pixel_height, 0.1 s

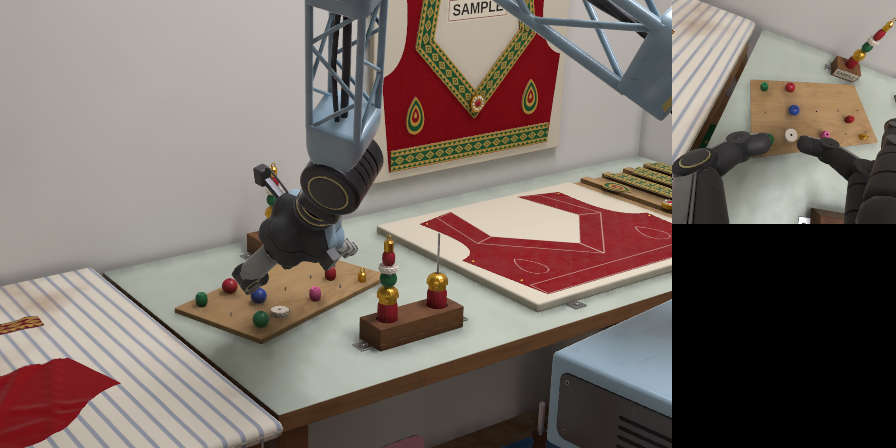R -87 601 1479, -35 72 59, 72 -20 66, 31, tips 0 -28 158, 30 125 157, 0 26 161, -30 123 158. Camera 696, 0 34 94, 100 0 0

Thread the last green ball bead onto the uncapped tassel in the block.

R261293061504502502501t500500500i500499501m500500500r500502499
